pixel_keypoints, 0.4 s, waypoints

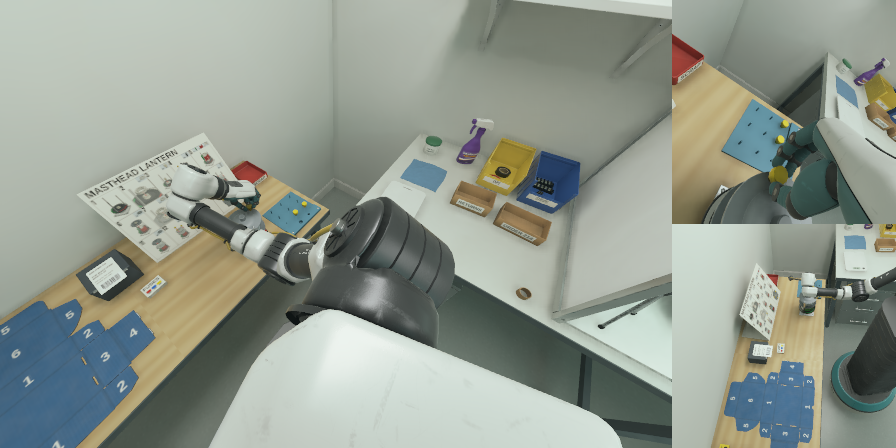R -299 -62 764, 0 58 81, 66 -61 44, 12, tips 14 33 124, 24 61 125, 5 59 125, -10 43 56, -22 41 51. Base. Head -69 54. Camera 1553, 0 -59 -81

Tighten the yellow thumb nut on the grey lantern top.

R399432500408477495416465505t500496500i500504500m500503500r499499500l501500501 B500500500 E500500
